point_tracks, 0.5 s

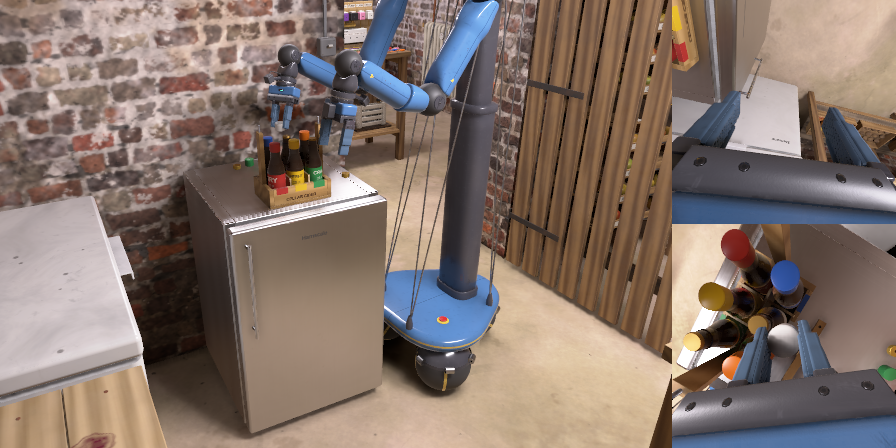R -185 -328 1916, -14 99 9, -92 -16 35, 33. L -8 -218 1617, -18 93 32, 52 37 -77, 94. Base. Camera 1626, -1 -90 -44
0: (283.9, 86.8, 1.906)
1: (286.1, 124.3, 1.907)
2: (271.9, 122.6, 1.925)
10: (340.2, 101.7, 1.578)
11: (343.3, 150.2, 1.573)
12: (321.9, 139.3, 1.661)
base: (0.000, 0.000, 0.000)

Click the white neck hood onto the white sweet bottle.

0: (290.4, 87.4, 1.876)
1: (288.1, 125.0, 1.883)
2: (282.5, 124.3, 1.890)
